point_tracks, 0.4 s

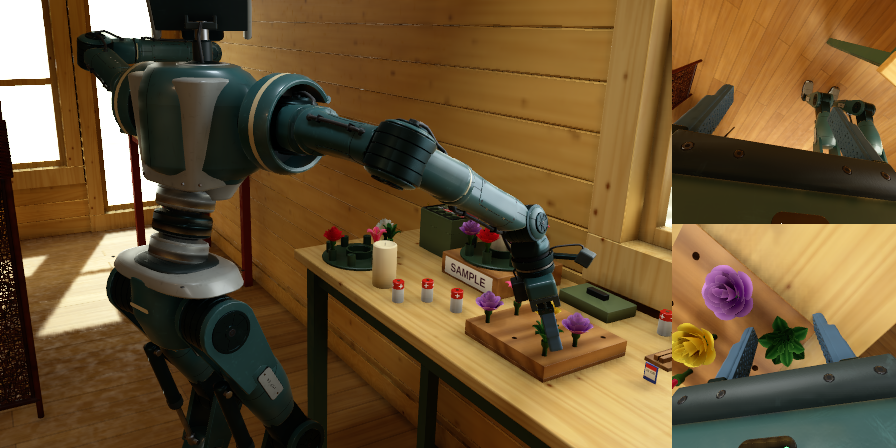R 376 191 1148, 30 92 24, -16 29 -94, 65. L -353 -272 1870, -1 95 30, 75 20 -63, 110. Base. Camera 595, 1 -95 -30
0: (534.9, 270.3, 1.119)
1: (547.1, 322.1, 1.188)
2: (554.3, 344.1, 1.108)
10: (209.0, 84.5, 1.835)
11: (225.6, 130.0, 1.829)
12: (197.0, 124.9, 1.911)
base: (0.000, 0.000, 0.000)

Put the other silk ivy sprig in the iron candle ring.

0: (534.9, 270.2, 1.119)
1: (547.3, 322.8, 1.185)
2: (554.0, 343.1, 1.111)
10: (209.0, 84.5, 1.835)
11: (225.6, 130.1, 1.829)
12: (196.9, 124.9, 1.911)
